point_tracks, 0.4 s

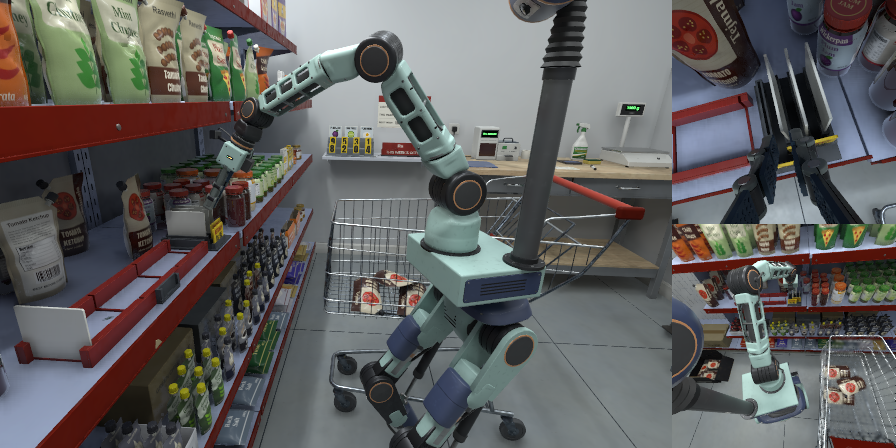R -351 -65 1065, -52 80 30, 6 -31 95, 16. Base. Camera 1317, 2 -95 -32
0: (229.6, 164.2, 1.029)
1: (208.6, 201.8, 1.048)
2: (213.4, 198.6, 1.082)
base: (0.000, 0.000, 0.000)

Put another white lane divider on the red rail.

0: (226.3, 167.6, 1.031)
1: (205.4, 205.0, 1.050)
2: (210.4, 201.7, 1.084)
